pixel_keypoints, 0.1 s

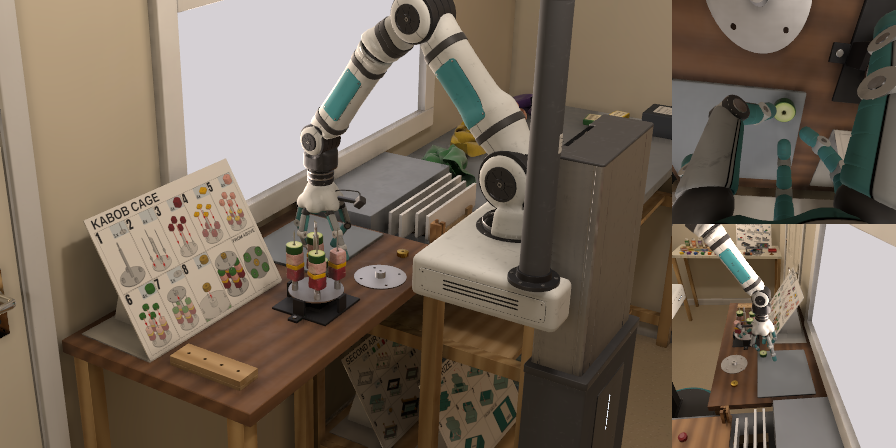R -34 42 2340, 0 91 41, -99 6 -14, 40, tips 0 -28 147, 113 -37 129, 16 23 146, -16 23 147, -112 -36 129. Base. Camera 1918, 0 -91 -41

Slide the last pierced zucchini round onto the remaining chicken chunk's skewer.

R484468504498539504469541504t500500500i500500500m501500500r500501500l500500500 B500500500
